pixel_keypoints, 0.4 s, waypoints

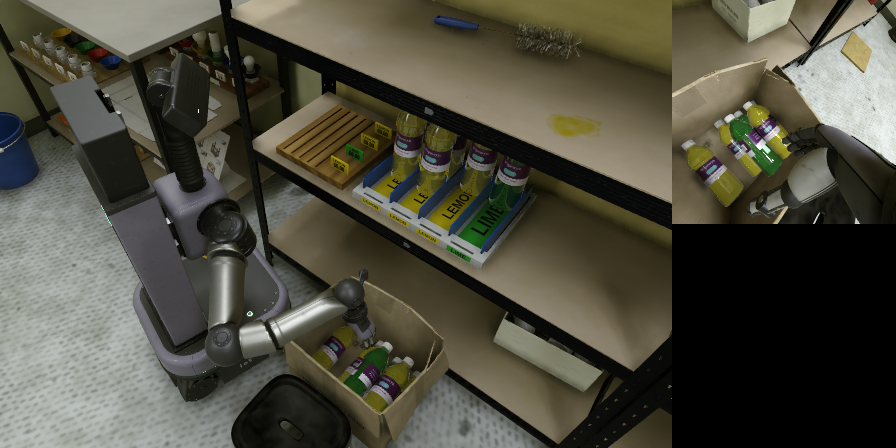R 52 274 1256, -31 30 90, 71 71 1, 76, tips 13 -5 104, 18 84 105, 3 83 105, -11 84 102. Base. Camera 1521, 0 -67 -74

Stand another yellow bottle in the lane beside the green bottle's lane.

R535663536506650533532689532t500499500i500500500m500501500r500500500 B500500500
